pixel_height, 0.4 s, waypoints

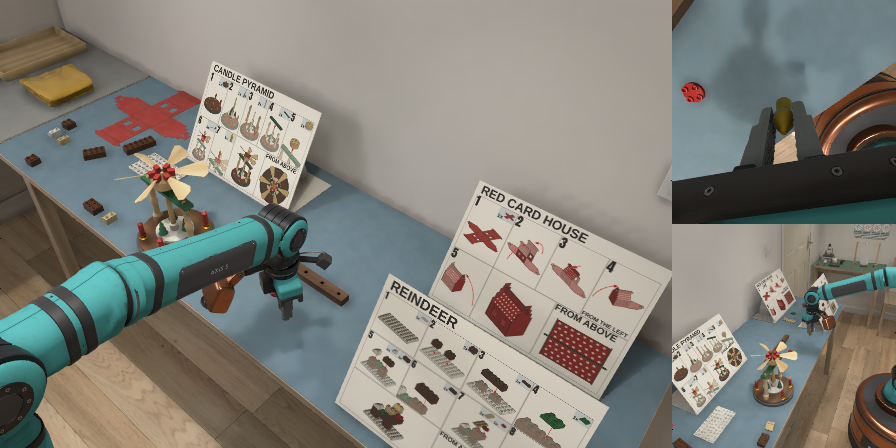R -92 974 794, 0 100 0, 37 0 -93, 19. Base. Camera 1081, 1 68 74, 100 -1 0

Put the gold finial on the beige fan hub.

R237242194500496501482
